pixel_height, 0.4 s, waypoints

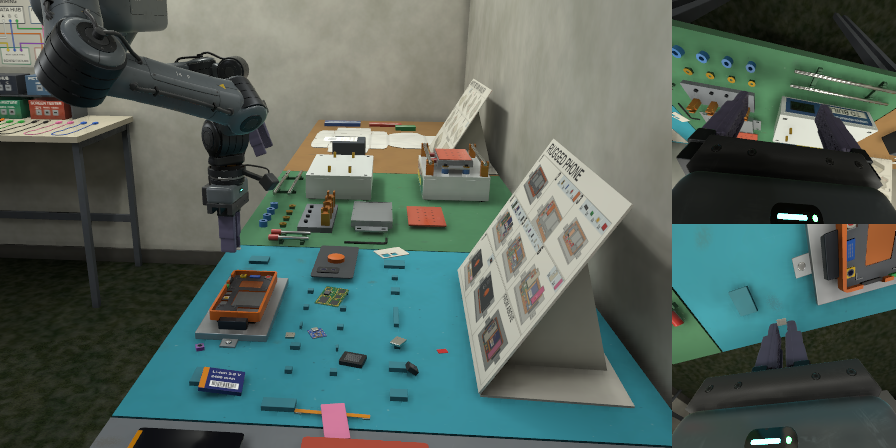R -199 404 1108, 0 100 0, -18 0 -98, 12. L -190 313 1609, 34 94 -2, 6 0 100, 94. Base. Camera 458, 0 31 95, 100 -1 0

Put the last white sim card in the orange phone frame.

R231243054500567500498 L262146145500500500500 B500500500
